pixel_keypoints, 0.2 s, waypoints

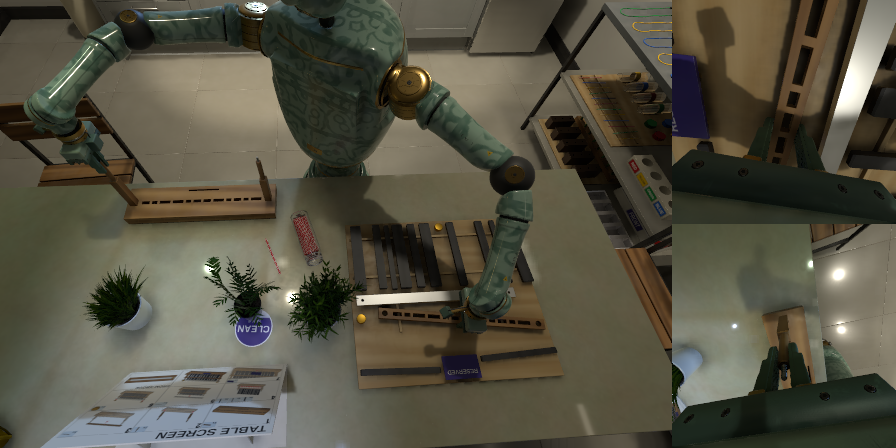R -667 -164 967, -2 49 87, -6 -87 49, 14. L 361 275 985, -1 47 88, 6 -88 47, 30. Base. Camera 1013, 2 -48 -88

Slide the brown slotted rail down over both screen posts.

R241370502266418506269410499 L638624500621634494622645507 B500500500
